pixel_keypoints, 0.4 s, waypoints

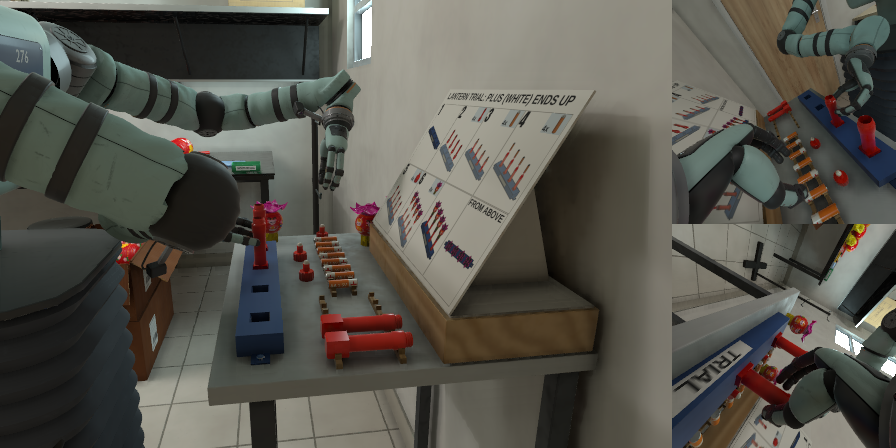R -139 23 804, 94 30 14, -7 -26 96, 31, tips 13 17 105, 18 60 105, 4 61 106. L -21 -83 921, -23 95 21, -27 -27 93, 39, tips 13 -14 104, 18 -66 105, 3 -66 105. Base. Camera 1107, 0 -96 -28

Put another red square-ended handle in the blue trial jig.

R335471483403515488406505483t500500499i500500500m500499499 L503344500485431503492439497t499501500i500500500m500500500 B500500500
